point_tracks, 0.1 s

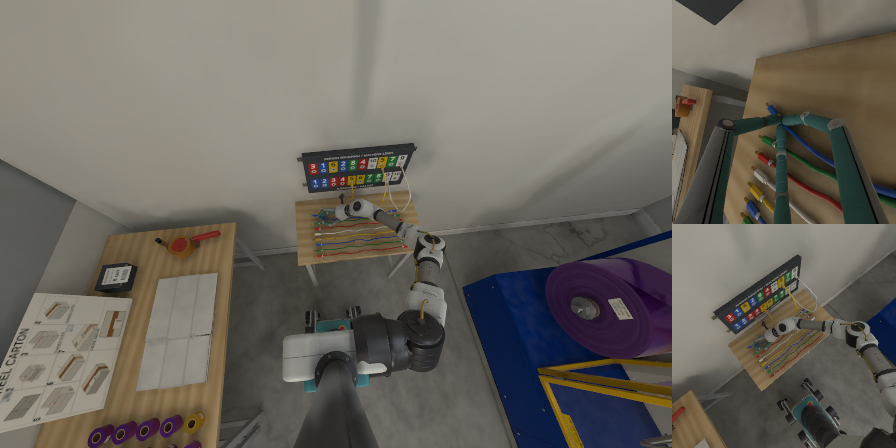R -83 -40 1277, -70 12 70, 66 50 57, 4, tips 0 -12 201, 6 0 196, -7 -1 196. Base. Camera 1138, 0 -45 -90
0: (335.3, 212.5, 1.193)
1: (318.6, 214.7, 1.270)
2: (321.6, 217.0, 1.284)
3: (0.000, -0.012, 0.201)
4: (0.006, 0.000, 0.196)
5: (-0.007, -0.001, 0.196)
base: (0.000, 0.000, 0.000)

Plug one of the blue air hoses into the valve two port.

0: (335.3, 212.5, 1.192)
1: (318.3, 214.5, 1.268)
2: (322.0, 217.2, 1.285)
3: (0.000, -0.008, 0.199)
4: (-0.011, -0.006, 0.188)
5: (0.011, -0.006, 0.188)
